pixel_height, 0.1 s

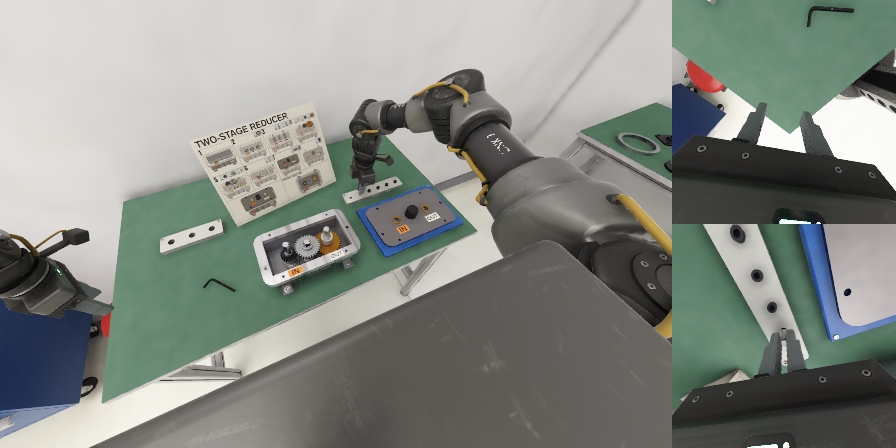R 94 622 590, 0 100 1, 26 1 -97, 9. L -496 476 133, 1 100 0, 81 0 -58, 48. Base. Camera 668, 0 82 57, 100 0 0

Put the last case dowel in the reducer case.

R360183077500500500491 L097300192500500500500
